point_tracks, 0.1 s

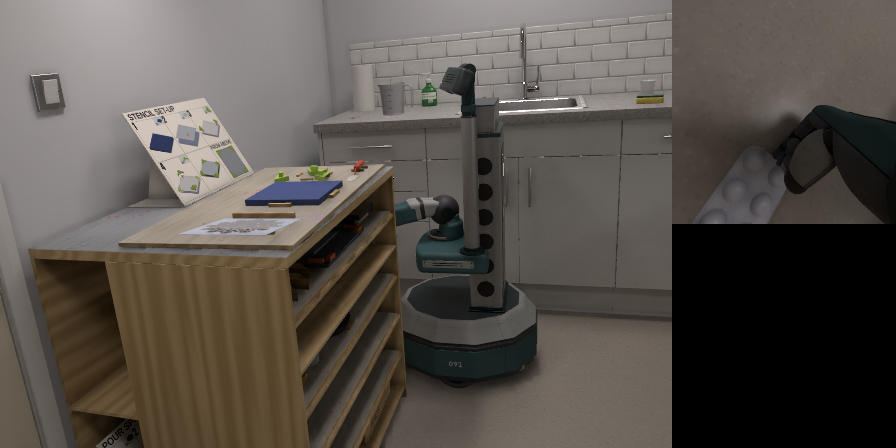R -9 569 2402, -18 94 -29, 40 34 85, 0, tips 21 44 80, 18 47 124, 6 44 75. Base. Camera 1227, -9 -96 -28
0: (338.2, 334.3, 2.437)
1: (331.8, 363.5, 2.393)
2: (333.7, 364.1, 2.410)
3: (0.021, 0.044, 0.080)
4: (0.018, 0.047, 0.124)
5: (0.006, 0.044, 0.075)
base: (0.000, 0.000, 0.000)

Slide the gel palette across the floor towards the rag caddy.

0: (337.7, 335.0, 2.431)
1: (331.2, 364.2, 2.388)
2: (333.2, 364.9, 2.405)
3: (0.022, 0.044, 0.080)
4: (0.018, 0.048, 0.125)
5: (0.006, 0.044, 0.074)
